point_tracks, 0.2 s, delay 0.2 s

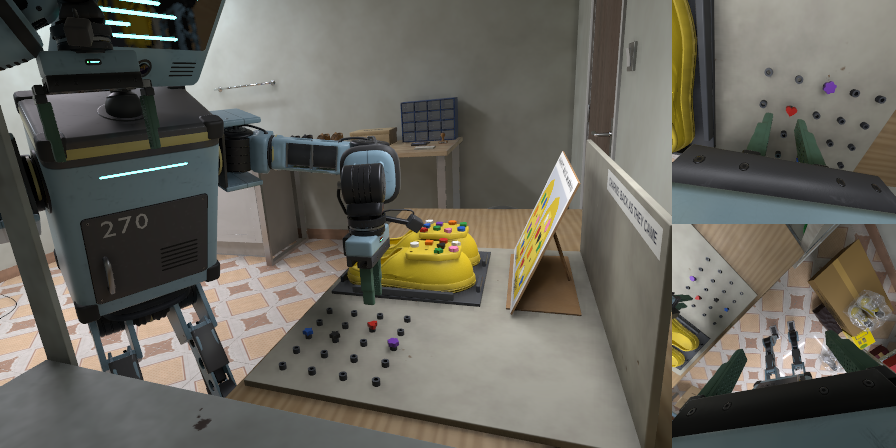R -312 -107 602, 10 96 27, -78 25 -58, 110. L 69 129 818, 10 96 27, -38 28 -88, 32. Base. Camera 440, -10 -96 -28
0: (86.1, 52.5, 0.569)
1: (156.2, 138.9, 0.639)
2: (54.0, 152.4, 0.564)
10: (366.7, 231.0, 0.786)
11: (367.3, 298.2, 0.795)
12: (375.8, 286.5, 0.841)
base: (0.000, 0.000, 0.000)

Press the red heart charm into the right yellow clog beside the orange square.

0: (86.2, 52.2, 0.569)
1: (156.3, 138.6, 0.639)
2: (54.1, 152.1, 0.564)
10: (364.5, 248.2, 0.784)
11: (365.2, 315.5, 0.793)
12: (373.9, 302.9, 0.838)
